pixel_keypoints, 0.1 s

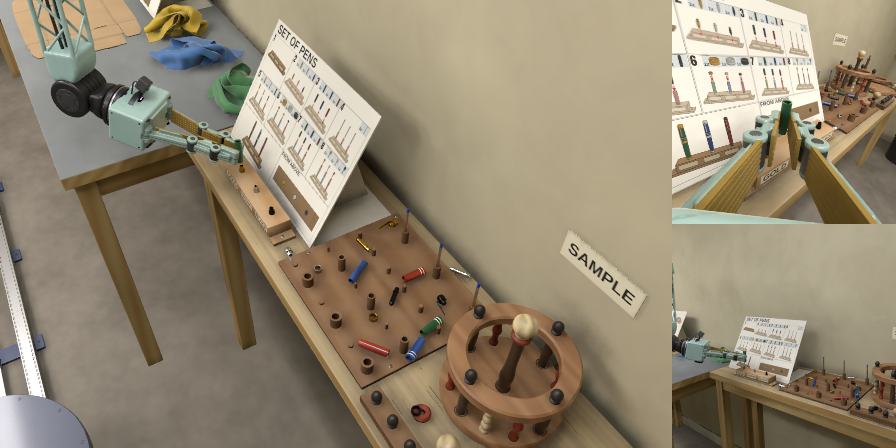R -219 -152 1244, 93 37 -2, -28 66 -70, 13. Camera 869, 0 -71 -71

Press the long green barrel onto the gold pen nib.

R340366513396388516393396524
